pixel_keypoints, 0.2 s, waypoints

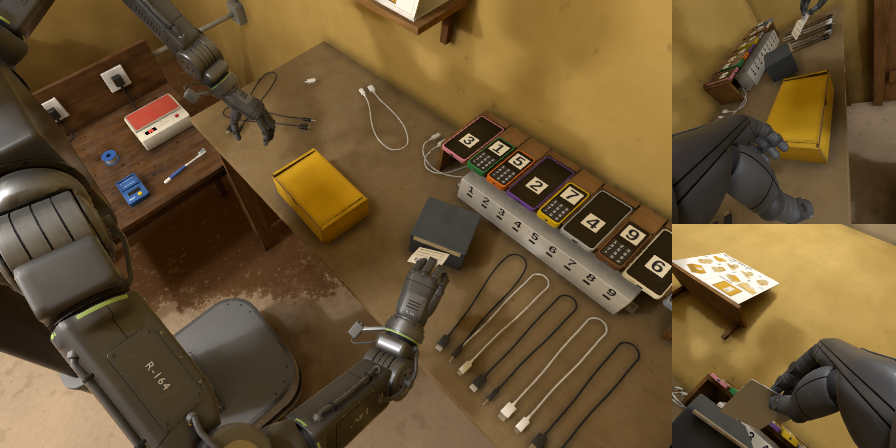R 162 75 734, 45 -43 78, 14 -83 -53, 0, tips 13 33 104, 18 43 106, 3 43 105, -11 39 102, -23 40 92. L -196 -201 954, -2 68 73, -98 -18 13, 56, tips 13 -5 105, 18 -73 105, 3 -73 105, -11 -74 102, -23 -74 92. Base. Camera 1668, -9 -54 -84

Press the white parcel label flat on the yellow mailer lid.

R522588535552545527555532527t501503498i500498499m500499499r500499501l500500500 L425312491418371501442382498t500495500i500506500m500506500r500506500l500504500 B500500500
